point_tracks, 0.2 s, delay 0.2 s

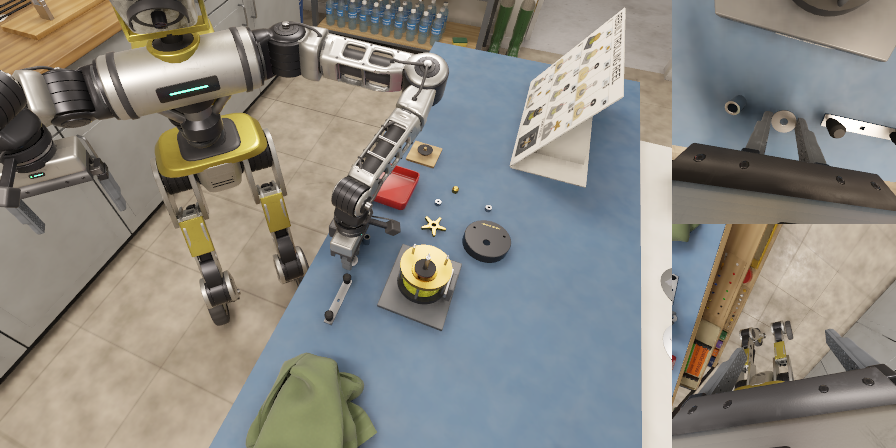R -398 -17 633, 2 61 79, -93 30 -21, 110. L 34 76 924, 2 61 80, -41 73 -55, 33. Base. Camera 793, -2 -61 -79
0: (30.7, 155.0, 0.537)
1: (121.7, 200.0, 0.646)
2: (32.9, 224.8, 0.619)
10: (350.4, 224.6, 0.829)
11: (345.4, 265.7, 0.910)
12: (354.4, 247.5, 0.938)
base: (0.000, 0.000, 0.000)

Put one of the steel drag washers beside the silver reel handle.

0: (30.8, 155.0, 0.537)
1: (121.8, 200.0, 0.646)
2: (32.9, 224.8, 0.619)
10: (350.4, 224.9, 0.829)
11: (344.0, 268.6, 0.906)
12: (355.6, 245.3, 0.943)
